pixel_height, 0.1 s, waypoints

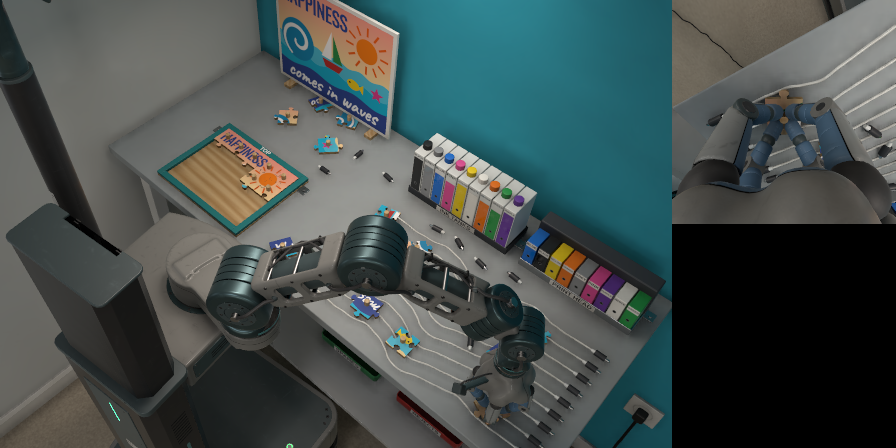R 309 1243 573, 0 100 0, 40 0 92, 11, tips 0 -15 157, 16 0 157, 0 15 157, -15 0 157. Base. Camera 1270, 0 77 63, 100 -1 0

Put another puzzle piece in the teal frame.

R493403027500500500495t500503500i497500500m500497500r503500500 B500500500
